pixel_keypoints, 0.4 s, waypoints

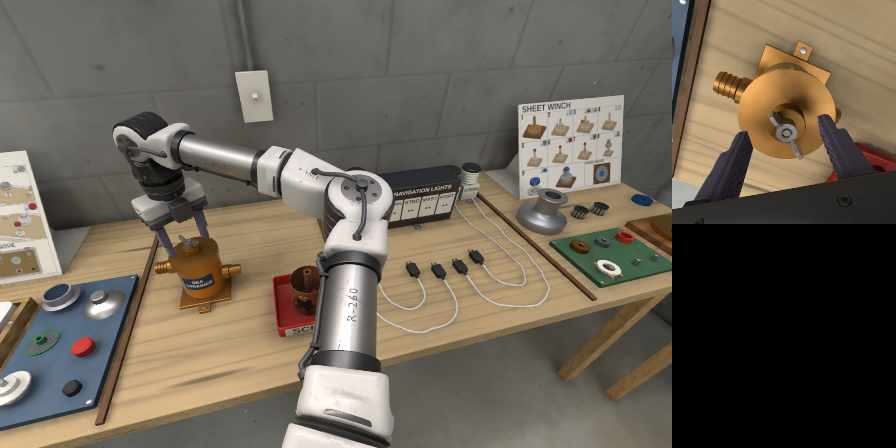R -307 35 620, 0 78 63, 64 -48 60, 62. Base. Head -18 39. Camera 571, 0 -77 -63

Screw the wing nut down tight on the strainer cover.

R333449506343529526362514487 B500500500
